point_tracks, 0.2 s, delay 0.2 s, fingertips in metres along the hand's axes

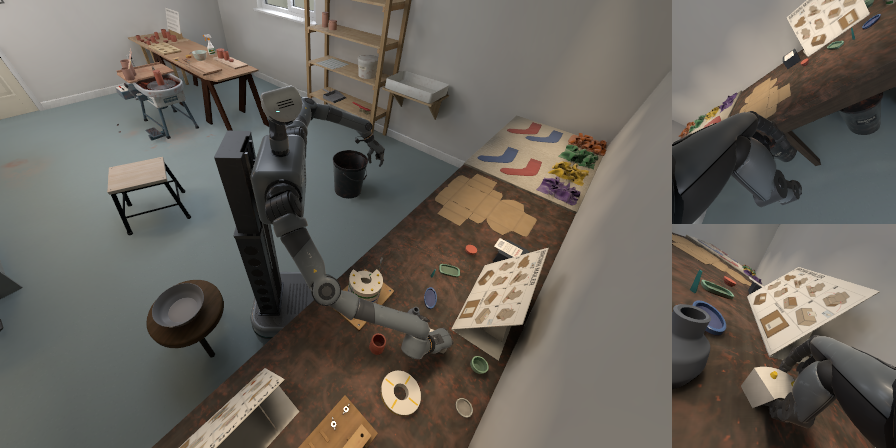R 399 457 1096, 25 55 80, 92 -39 -1, 21, tips 15 20 123, 26 71 125, 6 44 68, -13 40 60. L 239 -370 1689, 0 72 70, -91 -29 30, 31, tips 16 -14 123, 26 -78 125, 6 -44 75, -13 -40 66. Base. Camera 1859, 4 -69 -72
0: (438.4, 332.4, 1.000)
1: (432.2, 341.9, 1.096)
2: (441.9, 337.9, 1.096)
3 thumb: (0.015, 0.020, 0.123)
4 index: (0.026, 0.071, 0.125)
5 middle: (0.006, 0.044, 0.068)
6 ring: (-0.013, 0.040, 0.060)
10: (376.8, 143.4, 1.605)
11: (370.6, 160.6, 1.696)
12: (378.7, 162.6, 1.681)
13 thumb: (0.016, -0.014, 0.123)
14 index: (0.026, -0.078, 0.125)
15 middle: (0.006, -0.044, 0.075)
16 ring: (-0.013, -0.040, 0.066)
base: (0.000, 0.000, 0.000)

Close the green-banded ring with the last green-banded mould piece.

0: (439.6, 330.7, 0.990)
1: (434.8, 339.6, 1.086)
2: (441.1, 336.9, 1.086)
3 thumb: (0.019, 0.032, 0.121)
4 index: (0.025, 0.057, 0.122)
5 middle: (0.006, 0.045, 0.064)
6 ring: (-0.013, 0.041, 0.058)
13 thumb: (0.016, -0.013, 0.123)
14 index: (0.026, -0.079, 0.125)
15 middle: (0.006, -0.044, 0.074)
